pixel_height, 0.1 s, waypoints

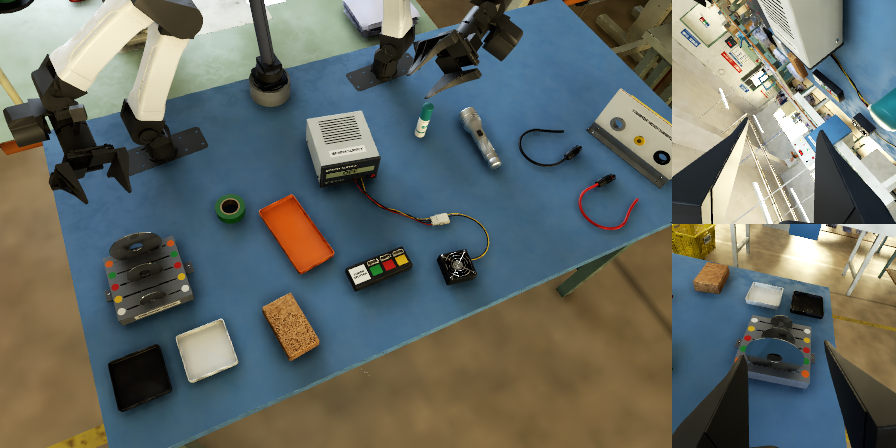R -353 757 489, 45 37 -82, -75 -34 -56, 73. L 236 750 793, -56 23 -79, 69 66 -30, 64. Camera 914, 6 86 50, 100 -7 0

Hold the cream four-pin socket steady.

R109190161496496506476 L421084165503500502478
